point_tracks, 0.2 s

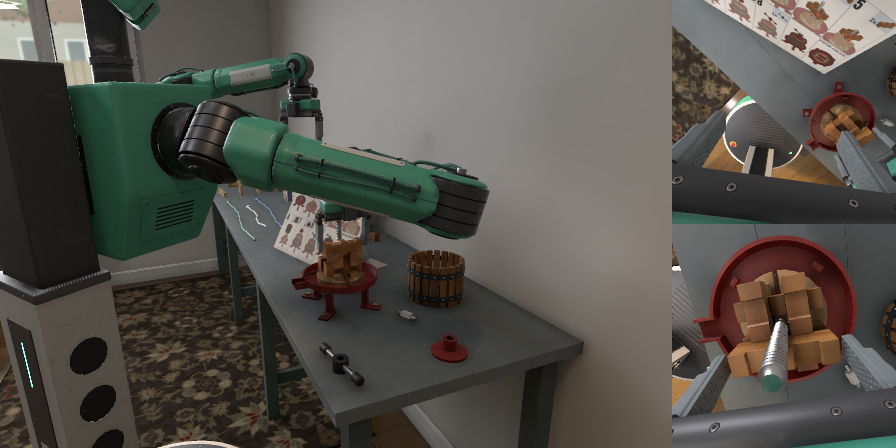R 17 48 1089, -2 92 38, 93 -12 34, 110. L -99 -238 1255, 2 96 26, 84 12 -53, 110. Base. Camera 512, -3 -96 -27
0: (342.9, 197.1, 1.044)
1: (317.4, 245.5, 1.067)
2: (364.8, 238.5, 1.112)
10: (299.2, 99.1, 1.223)
11: (319.3, 142.4, 1.220)
12: (283.8, 141.3, 1.289)
base: (0.000, 0.000, 0.000)

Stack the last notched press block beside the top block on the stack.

0: (342.9, 187.1, 1.036)
1: (317.3, 236.0, 1.060)
2: (365.0, 229.3, 1.104)
10: (299.1, 99.1, 1.223)
11: (319.3, 142.4, 1.220)
12: (283.8, 141.3, 1.289)
